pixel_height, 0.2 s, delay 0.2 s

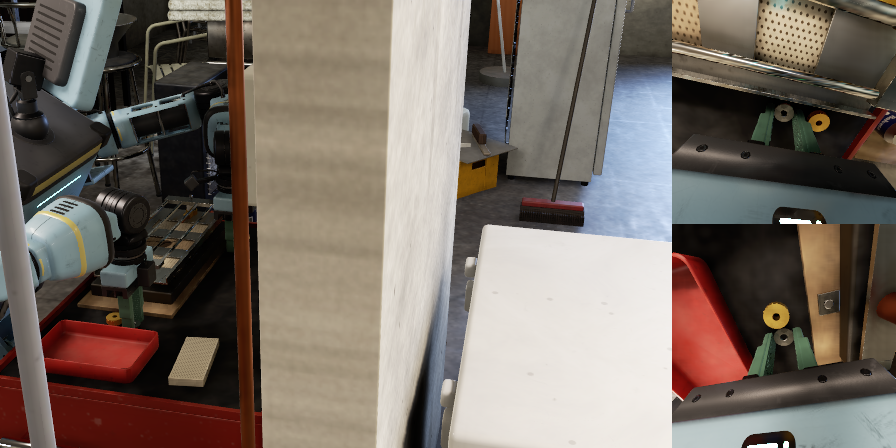R -347 785 1352, 0 100 1, 22 -1 98, 26. L -201 778 1661, -1 100 0, 22 1 98, 26. Base. Camera 798, 1 40 91, 100 -1 0

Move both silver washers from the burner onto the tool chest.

R132319012500500500496 L234245012500500500496 B500500500
